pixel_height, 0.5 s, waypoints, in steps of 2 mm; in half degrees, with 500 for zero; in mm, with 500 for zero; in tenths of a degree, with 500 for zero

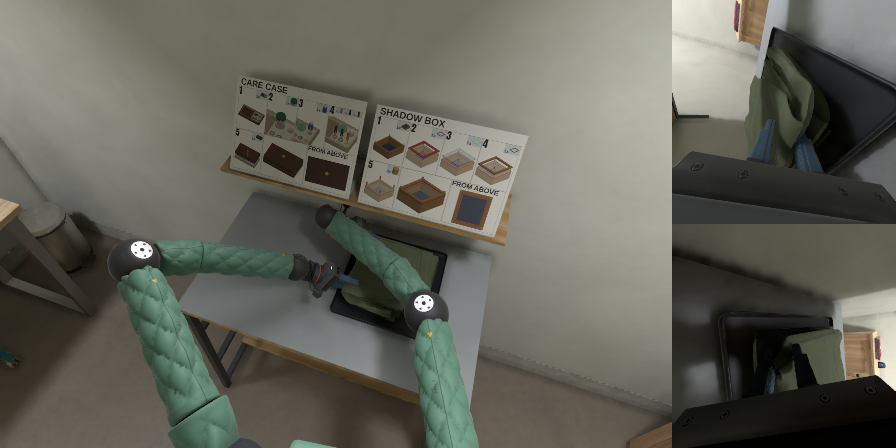R 136 1240 966, 77 64 5, 64 -76 -10, 24. L 64 1241 767, 90 43 -4, -43 90 4, 26. Base. Camera 2101, 0 77 64, 100 -1 0

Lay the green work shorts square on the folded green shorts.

R371237435500500501518 L353282435500500501516
